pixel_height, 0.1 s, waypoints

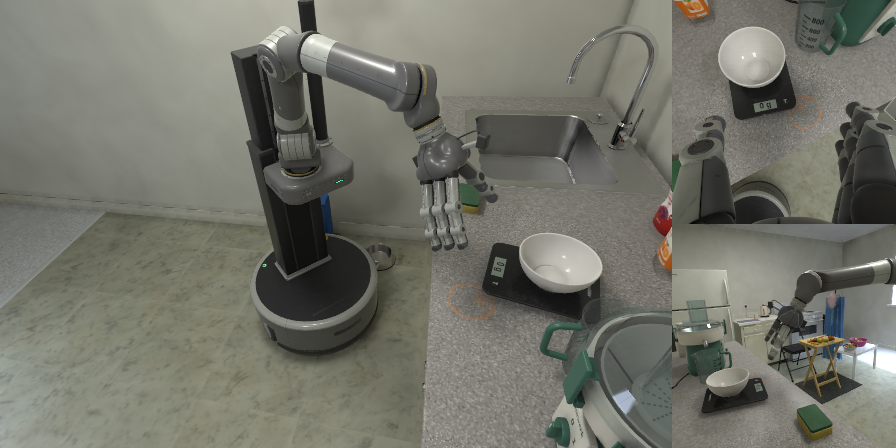R 230 502 614, 41 83 -37, -67 0 -74, 152, tips 0 -93 176, 30 90 178, 0 90 178, -30 90 178. Camera 667, -5 63 77, 100 8 0

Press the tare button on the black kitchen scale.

done
